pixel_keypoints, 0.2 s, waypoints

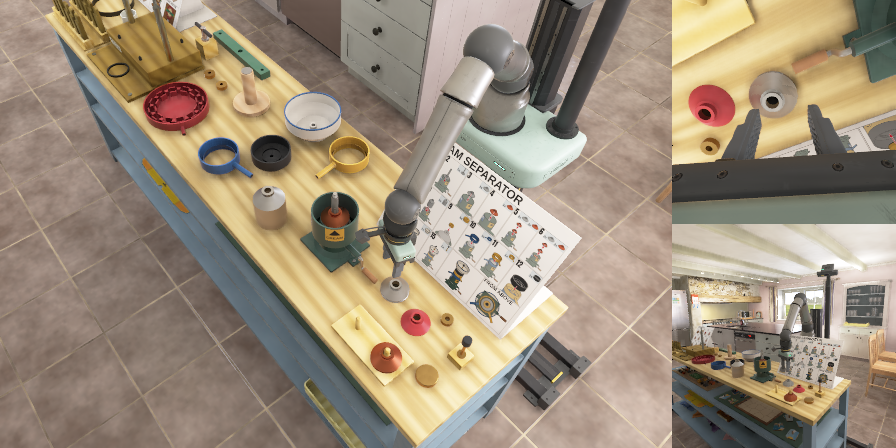R 138 98 1361, -2 61 79, -34 -75 56, 47. Base. Camera 2049, 0 -60 -80

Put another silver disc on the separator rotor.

R564540522564596521554564521 B500500500
